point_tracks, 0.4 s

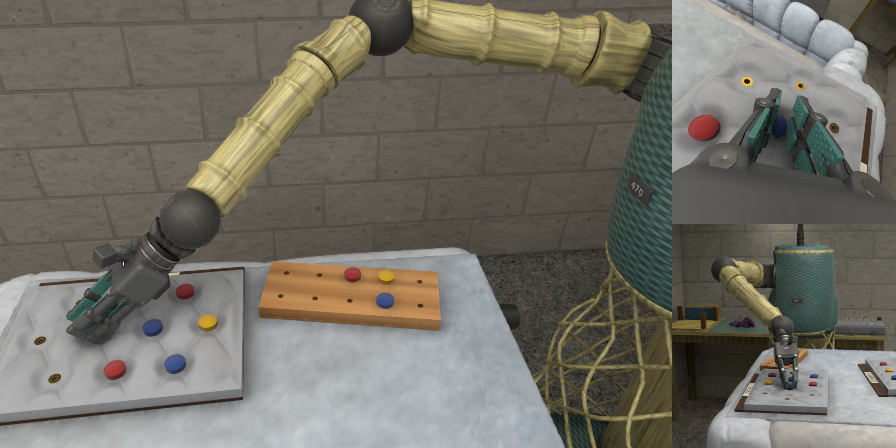R -379 151 838, -72 68 15, -37 -55 75, 19. Camera 681, 0 -80 -60
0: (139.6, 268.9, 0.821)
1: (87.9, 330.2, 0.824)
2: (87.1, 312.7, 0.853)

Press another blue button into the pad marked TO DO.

0: (138.6, 269.8, 0.821)
1: (87.2, 327.0, 0.832)
2: (86.8, 318.0, 0.847)
